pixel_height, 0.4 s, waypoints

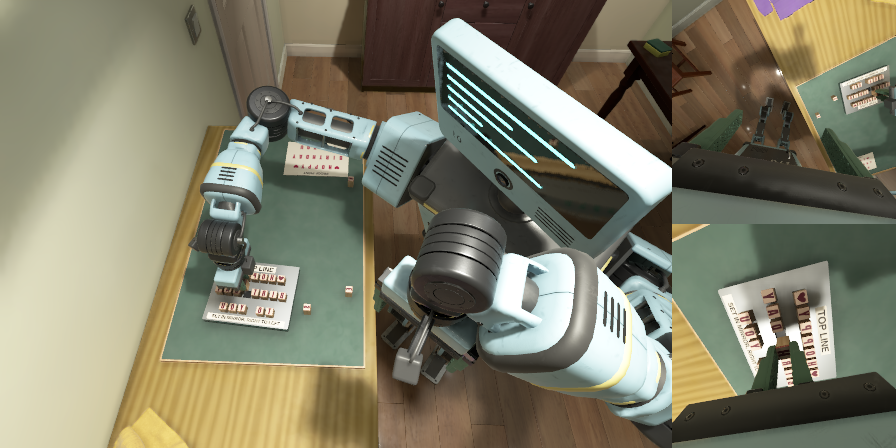R -231 851 380, 0 100 0, 12 0 99, 17. L 108 503 151, 0 100 0, -74 0 67, 110. Base. Camera 949, 0 84 54, 100 0 0

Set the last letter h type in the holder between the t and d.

R241283095499500500483 L415330446 B500500500
